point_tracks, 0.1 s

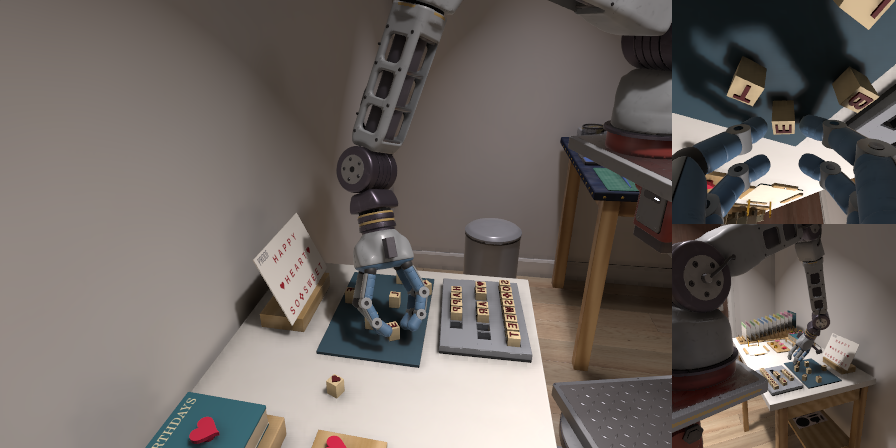R 94 158 747, 17 98 -10, 97 -15 21, 26, tips 18 -21 146, 18 21 147, -18 20 146, -18 -20 146. Base. Camera 491, -6 -91 -40
0: (380.6, 248.2, 0.760)
1: (380.8, 325.5, 0.743)
2: (407.9, 320.0, 0.752)
3: (0.018, -0.021, 0.146)
4: (0.018, 0.021, 0.147)
5: (-0.018, 0.020, 0.146)
6: (-0.018, -0.020, 0.146)
base: (0.000, 0.000, 0.000)

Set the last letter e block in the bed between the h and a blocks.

0: (380.7, 250.0, 0.761)
1: (380.8, 327.3, 0.744)
2: (408.0, 321.7, 0.753)
